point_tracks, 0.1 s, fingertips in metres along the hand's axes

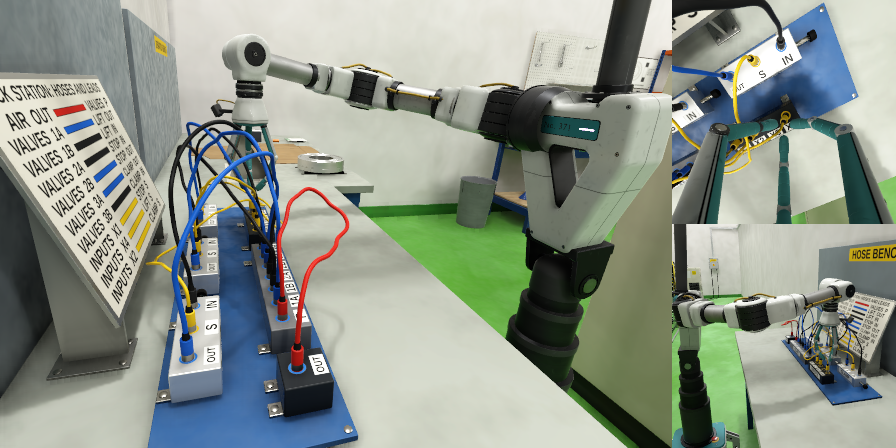R -205 -93 896, -6 94 35, 66 -23 72, 21, tips 0 -18 199, 15 8 199, -14 8 199. Base. Camera 354, 6 -94 -35
0: (249.5, 134.2, 0.854)
1: (243.6, 185.8, 0.881)
2: (257.5, 183.3, 0.910)
3 thumb: (0.000, -0.018, 0.199)
4 index: (0.015, 0.008, 0.199)
5 middle: (-0.014, 0.008, 0.199)
base: (0.000, 0.000, 0.000)

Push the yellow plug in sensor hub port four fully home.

0: (249.8, 142.0, 0.858)
1: (242.9, 193.3, 0.883)
2: (258.5, 190.2, 0.916)
3 thumb: (0.000, -0.019, 0.200)
4 index: (0.017, 0.010, 0.200)
5 middle: (-0.017, 0.010, 0.200)
